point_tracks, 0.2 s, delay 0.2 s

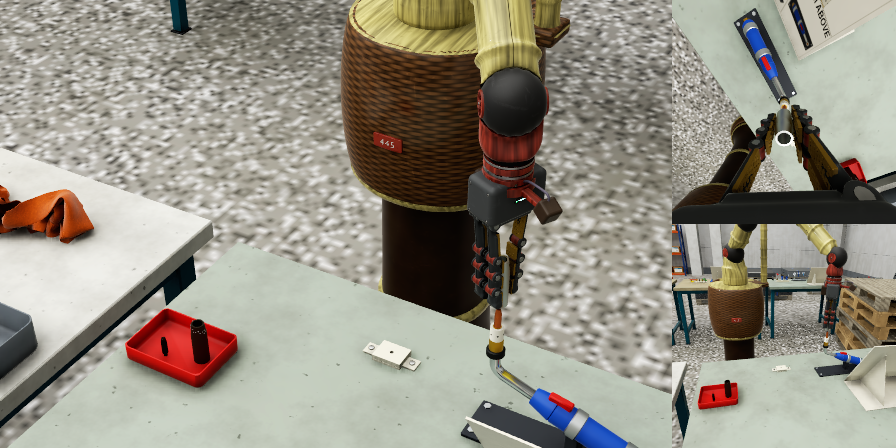R 220 80 1505, 3 82 58, -83 34 -44, 25. Base. Camera 1209, -3 -82 -58
0: (504.3, 209.0, 1.435)
1: (511.8, 276.5, 1.514)
2: (486.1, 288.6, 1.495)
base: (0.000, 0.000, 0.000)

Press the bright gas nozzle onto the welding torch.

0: (509.0, 214.2, 1.445)
1: (506.1, 286.3, 1.516)
2: (494.8, 291.1, 1.507)
